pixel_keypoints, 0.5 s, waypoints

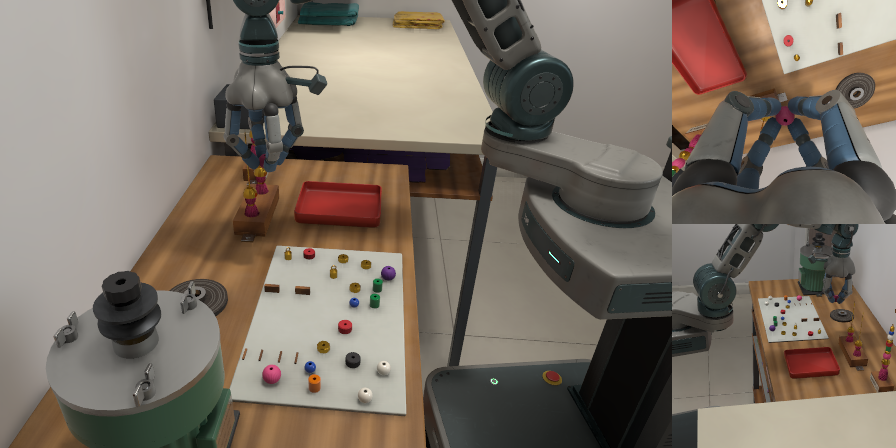R -117 -112 881, -1 85 53, -92 20 -33, 20, tips 0 -18 158, 20 0 158, 0 20 158, -18 0 158. Base. Camera 555, 1 -85 -53

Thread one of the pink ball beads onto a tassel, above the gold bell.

R417225576428326570416329572t500503499i496500498m500495498r505500498 B500500500
